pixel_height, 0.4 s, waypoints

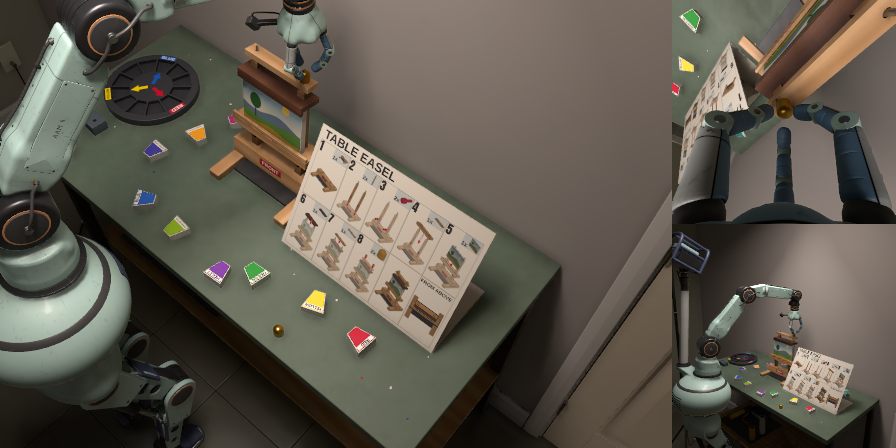R -66 948 1062, 2 100 2, 46 -3 89, 26, tips 0 -22 145, 18 10 145, -17 10 145. Base. Camera 1304, 0 81 58, 100 0 0

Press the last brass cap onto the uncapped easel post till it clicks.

R304080373513514482511t500496501i505503502m494503501 B500500500
